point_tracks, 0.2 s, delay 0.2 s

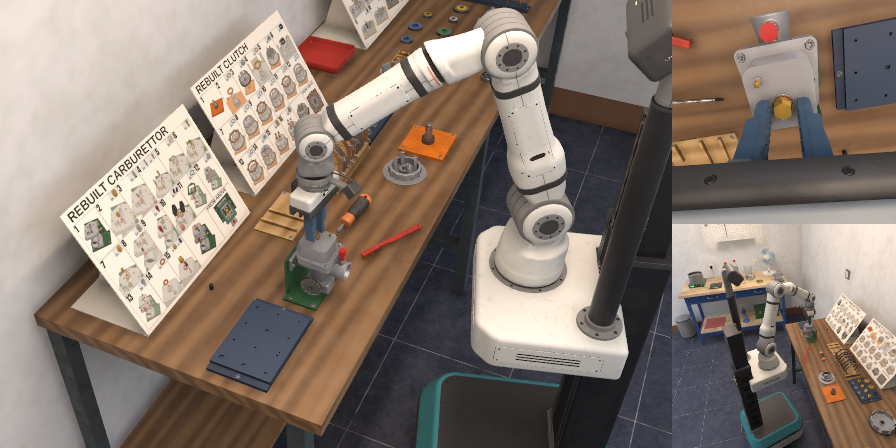R -42 13 1655, -1 75 66, -50 56 -66, 22. Base. Camera 2119, 0 -75 -66
0: (313.6, 182.1, 1.576)
1: (319.5, 223.6, 1.669)
2: (308.6, 235.6, 1.641)
base: (0.000, 0.000, 0.000)

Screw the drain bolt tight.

0: (313.6, 182.3, 1.576)
1: (316.9, 226.7, 1.662)
2: (311.3, 232.8, 1.648)
